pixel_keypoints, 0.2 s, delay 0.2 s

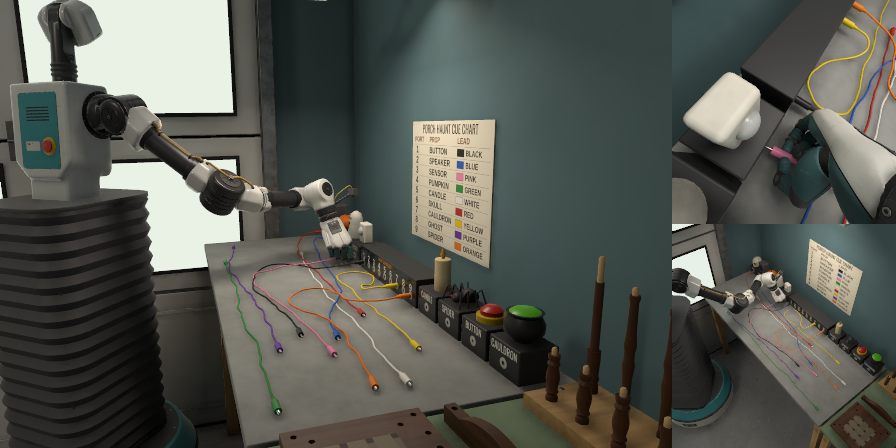R 30 108 1573, 14 80 58, 38 49 -78, 0, tips 17 36 105, 19 56 107, 7 45 63, -10 43 56, -22 42 51. Base. Camera 419, -2 -98 -19

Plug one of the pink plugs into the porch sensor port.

R506504501510547501512553501t505523485i506477483m500500499r500500500l500500500 B500500500
